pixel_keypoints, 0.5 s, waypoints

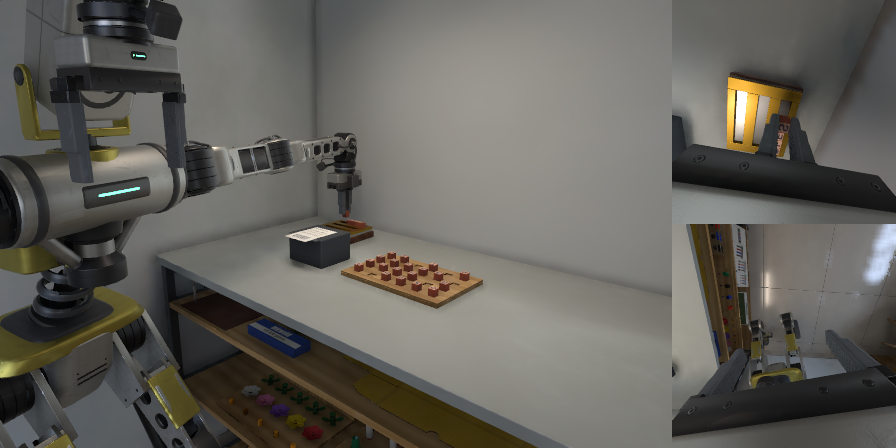R -215 -65 489, 0 97 25, -45 23 -87, 110. L 29 -45 1454, 1 97 26, 68 -20 71, 15. Base. Camera 396, 0 -97 -25

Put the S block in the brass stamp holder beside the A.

R285229499 L508425501510480498505482505 B500500500
